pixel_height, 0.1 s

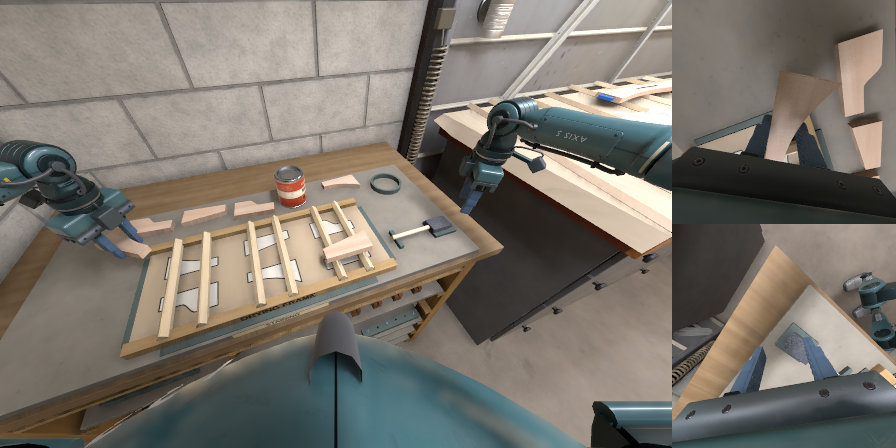R 332 373 442, -1 100 0, -31 0 -95, 53. L -467 394 313, 0 100 0, 25 0 97, 34. Base. Head 0 46. Camera 484, 0 72 69, 100 0 0

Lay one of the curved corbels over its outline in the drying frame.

R479197106501512499500 L152244098500465499466 B500500500 E501500
